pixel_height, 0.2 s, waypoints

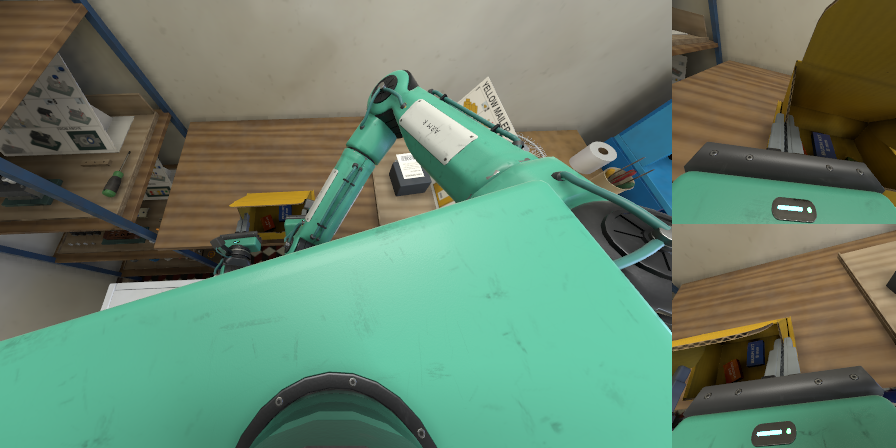R -87 621 321, -7 56 83, 100 4 6, 2. L -297 661 311, -10 19 98, 99 -4 10, 2. Base. Head -18 66. Camera 771, 0 92 40, 100 0 0

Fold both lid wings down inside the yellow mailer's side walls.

R307208151500499501498 L244217107500499501498 B500500500
